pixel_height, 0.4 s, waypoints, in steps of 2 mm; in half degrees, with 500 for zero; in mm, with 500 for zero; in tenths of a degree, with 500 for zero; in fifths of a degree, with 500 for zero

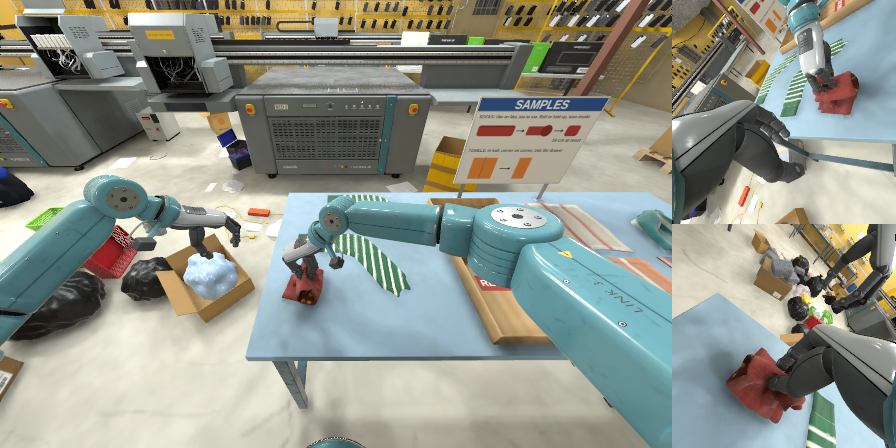R -86 495 349, 6 100 -1, -99 6 12, 4, tips 14 31 125, 21 50 126, 1 51 126. L -280 412 369, 0 100 0, -73 0 -68, 46, tips 15 -16 125, 21 -77 125, 5 -77 125. Base. Head 0 42. Camera 1384, 0 67 74, 100 0 0

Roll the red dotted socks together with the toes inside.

R296279434499500492496t505540481i496473486m504488493 L221247486500500500501i500500500 B500500500 E501499
